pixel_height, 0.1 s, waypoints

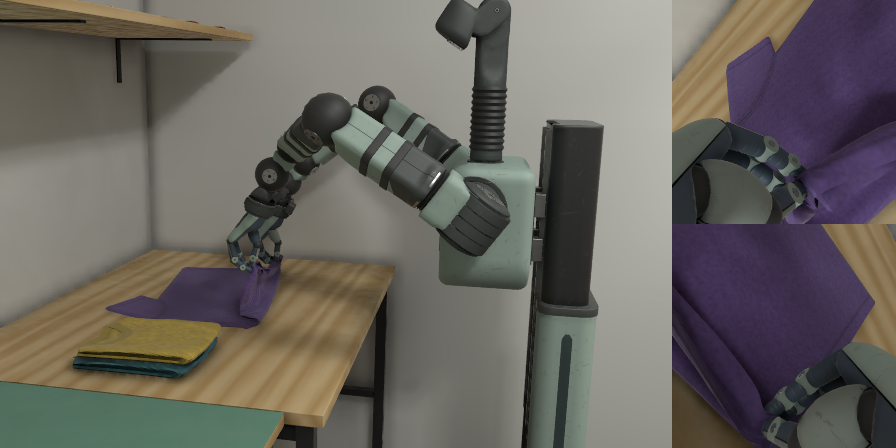R -148 458 1770, 34 94 0, -94 34 2, 0, tips 8 36 102, 14 47 105, 4 50 105, -10 43 102. L -170 393 1472, 27 96 -1, 96 -27 -3, 0, tips 15 -41 101, 22 -48 105, 4 -46 104, -10 -42 102. Base. Camera 497, 0 20 98, 100 -2 0

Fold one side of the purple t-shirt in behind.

R276258041500500503500t508524488i503484493m501492496r500500500 L264261111500500498500t501482489i495516492m500505497r500500500 B500499500
